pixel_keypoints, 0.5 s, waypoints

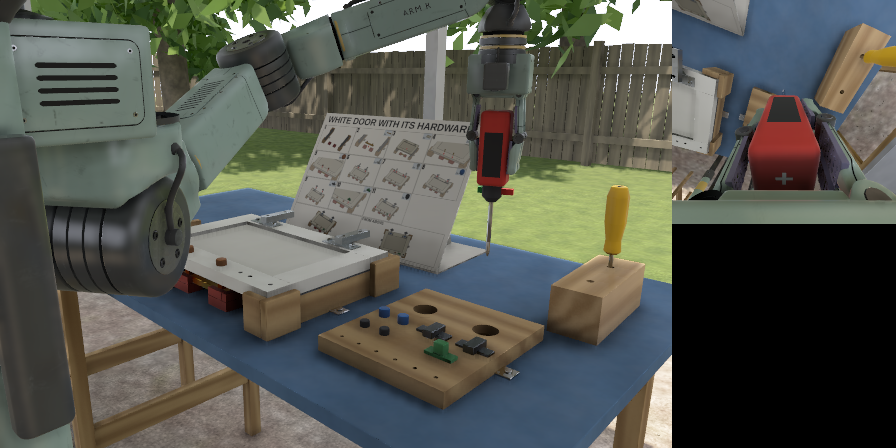R 232 -95 844, 0 97 25, 91 10 -39, 42. Base. Camera 360, 0 -97 -26

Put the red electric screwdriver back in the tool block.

R773278418744411427784417413
